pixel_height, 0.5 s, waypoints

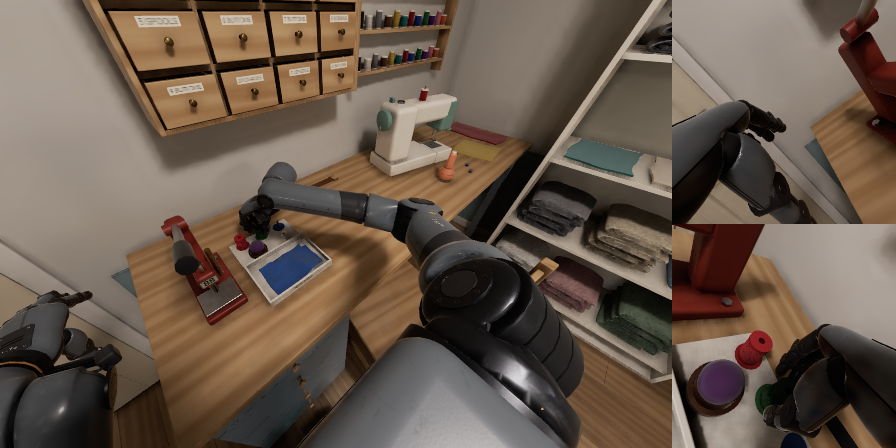R -251 510 517, 0 100 1, -97 -1 24, 37, tips 17 20 124, 26 73 125, 6 73 124, -15 72 121. L -433 400 160, -28 90 33, 59 43 -68, 96, tips 17 13 122, 29 -106 123, 6 -107 125, -18 -107 121. Base. Head -41 43. Camera 556, 0 69 73, 100 0 0

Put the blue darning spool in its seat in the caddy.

R258216092500504500513t500494500i501507500m500507500r499508500 B500500500
